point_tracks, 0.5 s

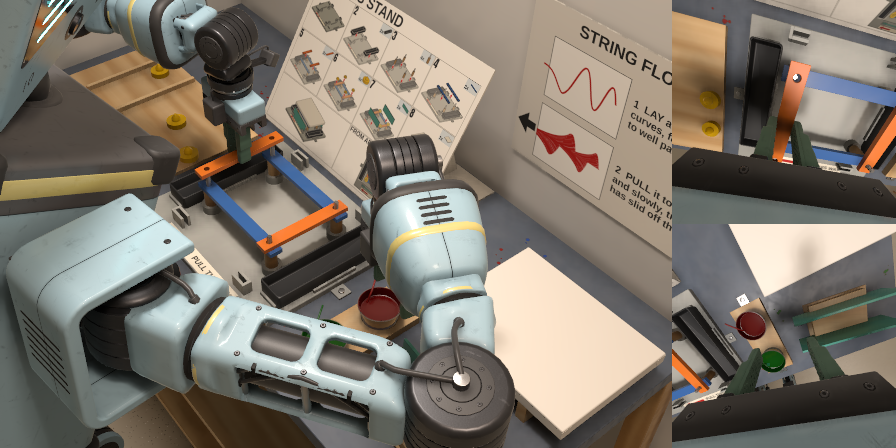R 76 85 1134, 1 72 69, 43 62 -65, 62. L -156 -119 1407, 1 71 70, 60 55 -57, 21. Base. Camera 995, -1 -72 -69
0: (397.8, 222.3, 1.051)
1: (379.2, 268.0, 1.161)
2: (409.4, 310.7, 1.107)
10: (231.0, 87.8, 1.323)
11: (244.8, 155.5, 1.395)
12: (231.2, 142.7, 1.419)
base: (0.000, 0.000, 0.000)

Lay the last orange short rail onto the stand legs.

0: (397.8, 222.3, 1.051)
1: (379.2, 268.0, 1.161)
2: (409.3, 310.7, 1.107)
10: (231.2, 92.7, 1.330)
11: (243.3, 158.4, 1.405)
12: (232.8, 148.4, 1.423)
